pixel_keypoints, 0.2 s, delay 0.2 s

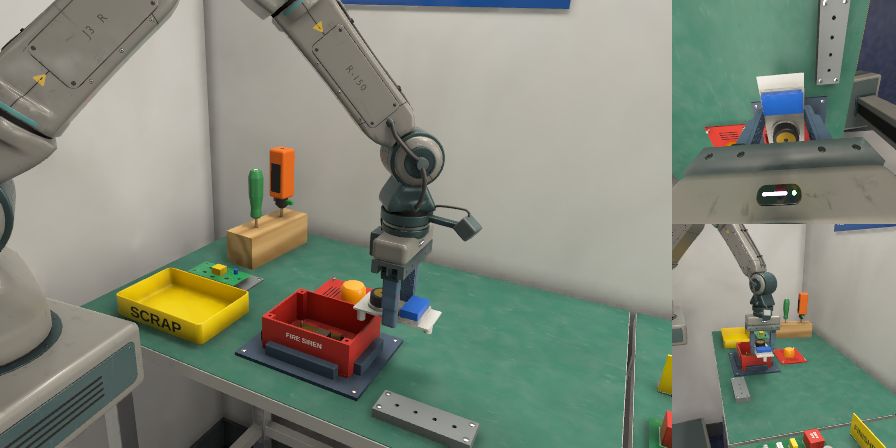R 90 121 770, -3 94 35, -48 29 -83, 55. Base. Camera 486, 4 -94 -35

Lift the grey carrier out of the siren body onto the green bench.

R610553483609652479594685489
